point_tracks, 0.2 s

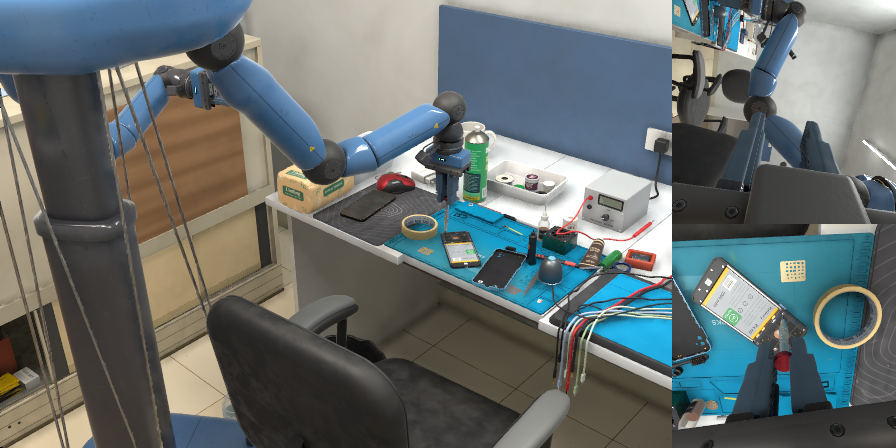R 262 -64 1924, 4 87 49, -80 -26 54, 16. L -241 -317 1981, 85 22 -47, -4 -87 -49, 35. Base. Camera 1774, -4 -87 -49
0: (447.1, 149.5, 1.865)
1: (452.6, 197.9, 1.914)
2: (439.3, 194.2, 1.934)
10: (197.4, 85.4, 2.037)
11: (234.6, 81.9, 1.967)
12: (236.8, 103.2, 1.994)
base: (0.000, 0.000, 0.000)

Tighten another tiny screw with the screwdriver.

0: (446.2, 149.2, 1.866)
1: (449.4, 196.0, 1.923)
2: (440.6, 195.6, 1.927)
